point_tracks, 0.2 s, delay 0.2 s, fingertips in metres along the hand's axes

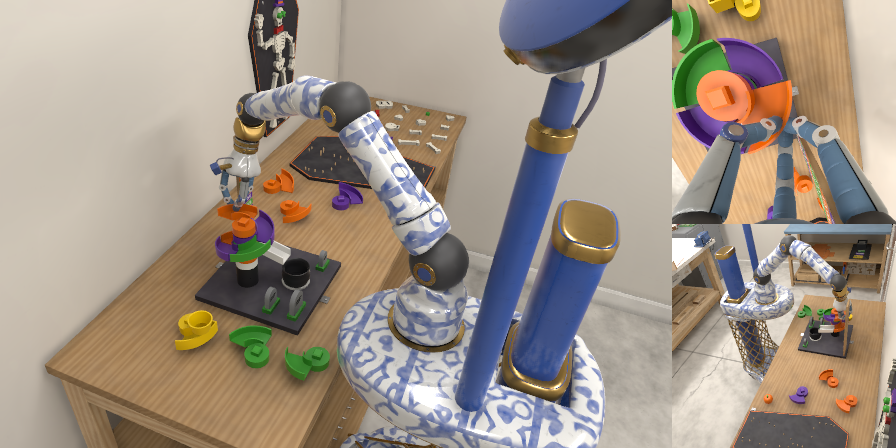R -254 -50 1376, -24 86 44, -39 -51 77, 0, tips 0 -10 146, 4 2 146, -3 4 145. Base. Camera 999, 5 -80 -59
0: (242.3, 159.8, 1.322)
1: (235.4, 205.2, 1.368)
2: (233.4, 201.4, 1.383)
3 thumb: (0.000, -0.010, 0.146)
4 index: (0.004, 0.002, 0.146)
5 middle: (-0.003, 0.004, 0.145)
base: (0.000, 0.000, 0.000)

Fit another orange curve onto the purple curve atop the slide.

0: (242.4, 161.3, 1.326)
1: (237.1, 209.7, 1.358)
2: (232.0, 199.9, 1.398)
3 thumb: (0.000, 0.014, 0.130)
4 index: (-0.026, -0.015, 0.117)
5 middle: (0.024, -0.014, 0.118)
